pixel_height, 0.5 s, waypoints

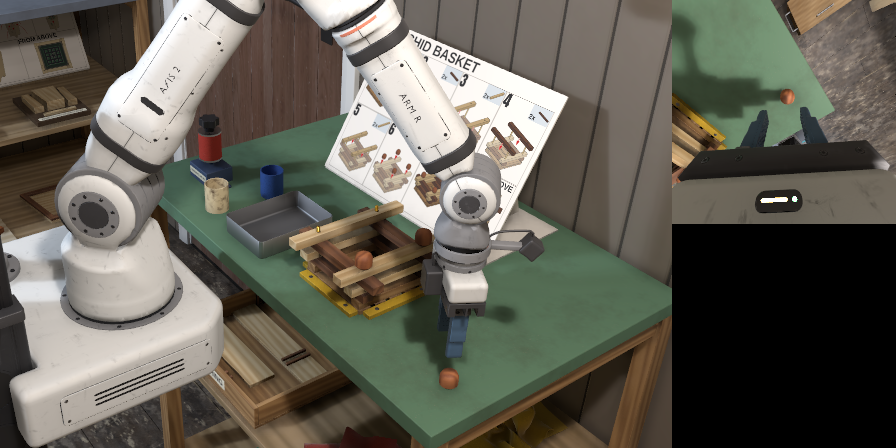R 176 747 937, -1 100 0, 10 1 -99, 44. Base. Camera 828, 2 53 85, 100 -3 0

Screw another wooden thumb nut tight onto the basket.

R449370024499484499500 B500500500
